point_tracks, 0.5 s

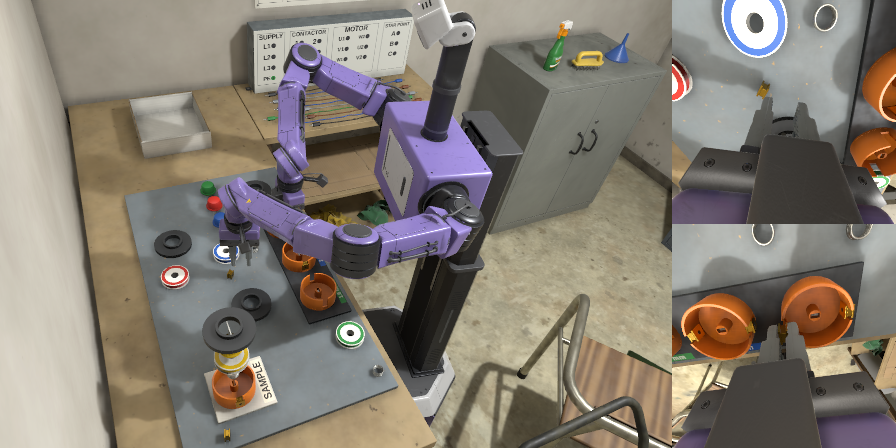R -132 -11 1441, -9 72 68, -42 -65 63, 11. L -243 91 1335, -8 72 68, 99 0 12, 28. Base. Camera 1078, 9 -73 -68
0: (288.9, 185.7, 1.359)
1: (289.5, 222.7, 1.431)
2: (285.4, 215.5, 1.451)
10: (238.4, 224.6, 1.253)
11: (249.8, 258.2, 1.338)
12: (231.0, 258.4, 1.332)
base: (0.000, 0.000, 0.000)

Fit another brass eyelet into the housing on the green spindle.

0: (288.8, 186.4, 1.360)
1: (288.7, 222.1, 1.436)
2: (286.1, 217.4, 1.449)
10: (226.6, 233.2, 1.268)
11: (237.7, 268.4, 1.347)
12: (220.4, 263.9, 1.353)
